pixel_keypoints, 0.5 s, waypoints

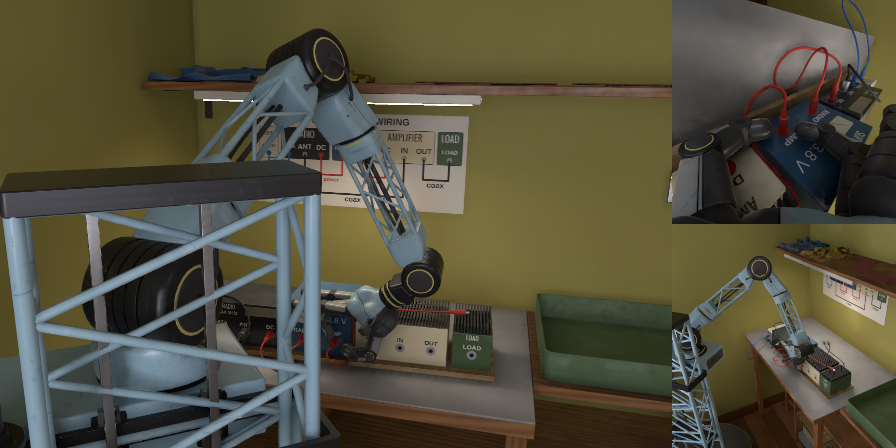R -2 265 1364, -65 61 46, -68 -73 1, 26, tips 0 -26 157, 30 124 157, 0 24 160, -30 125 157. Base. Camera 636, 1 -97 -24

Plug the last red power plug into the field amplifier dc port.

R570594439548653452535633460t500501500i500500500m500499500r500500500 B500500500
